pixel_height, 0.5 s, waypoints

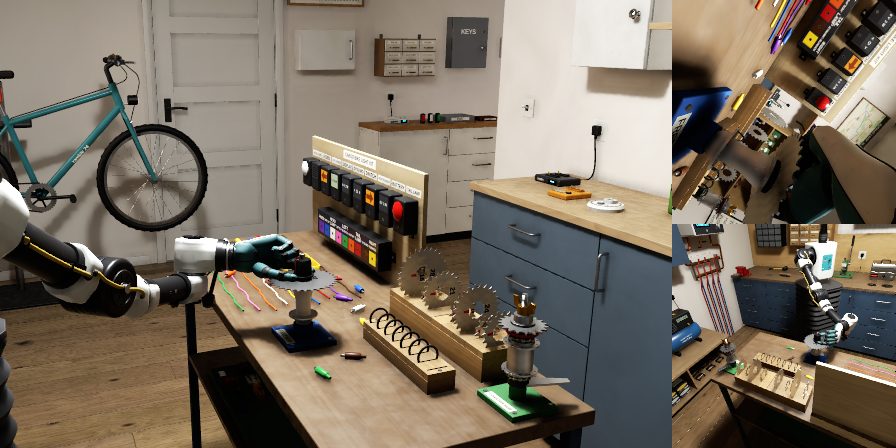R -68 444 1311, 80 7 -60, 60 -1 80, 24, tips 15 19 124, 15 73 126, 6 44 70, -10 41 63, -21 39 57. Base. Camera 581, 0 25 97, 100 -1 0

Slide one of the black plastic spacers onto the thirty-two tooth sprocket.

R299272137500500500509t500493500i500507500m500500501r500500501l499500501 B500500500
